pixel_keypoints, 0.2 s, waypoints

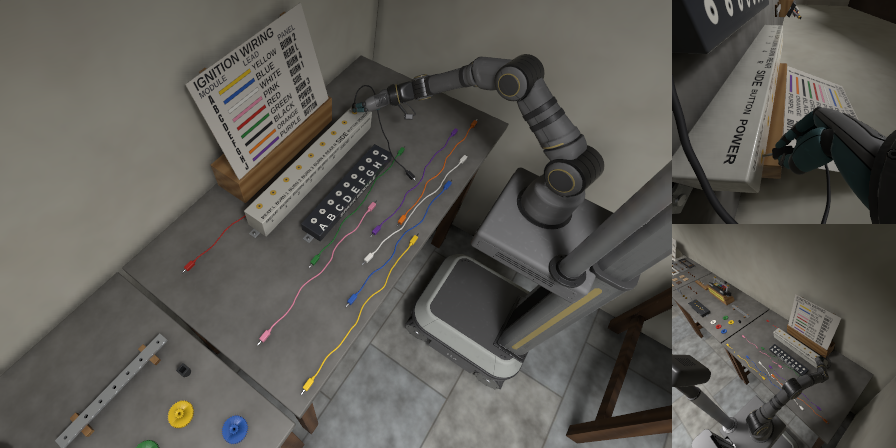R 67 -370 1302, -64 -4 77, -73 35 -59, 0, tips 1 35 102, 13 49 105, 5 38 53. Base. Camera 1873, 1 -52 -85

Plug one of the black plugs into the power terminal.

R546319507522330507517331507t513520492i505476489m500500500 B500500500
